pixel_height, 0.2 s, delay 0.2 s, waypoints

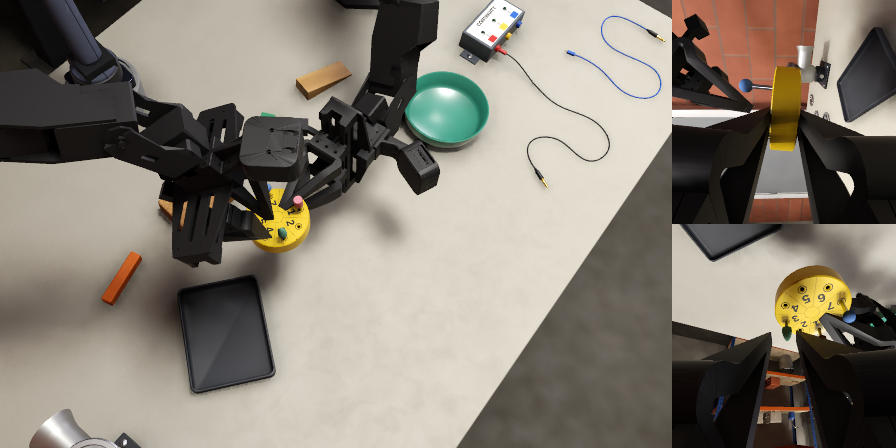R -45 620 293, 51 86 -3, 7 -1 100, 19. L -20 668 337, -58 3 -82, 5 100 0, 17. Camera 807, 4 90 43, 100 -4 0

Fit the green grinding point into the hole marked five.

R266224186 L291205139499499500496
